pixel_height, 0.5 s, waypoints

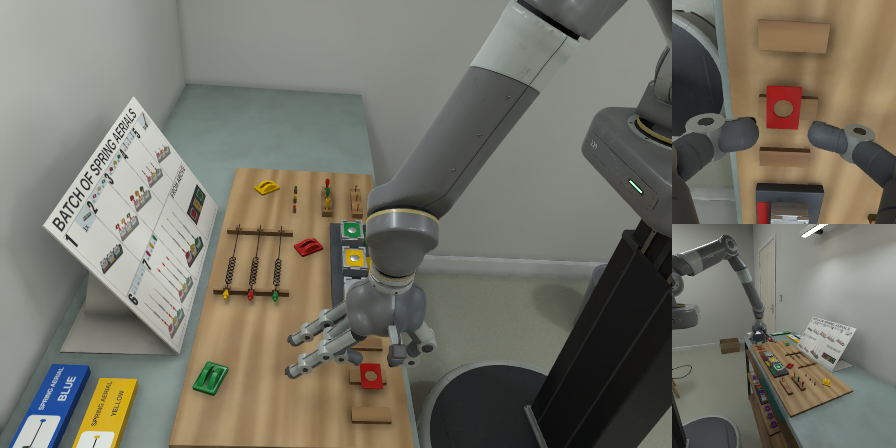R 111 646 504, 0 100 0, -100 0 -3, 37, tips 0 -31 158, 30 125 157, 0 29 160, -30 124 158. Base. Camera 708, 5 60 80, 100 -8 0

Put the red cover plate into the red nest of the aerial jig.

R369374022500500500499t500500500i500500500m500500500r500501500 B500500500
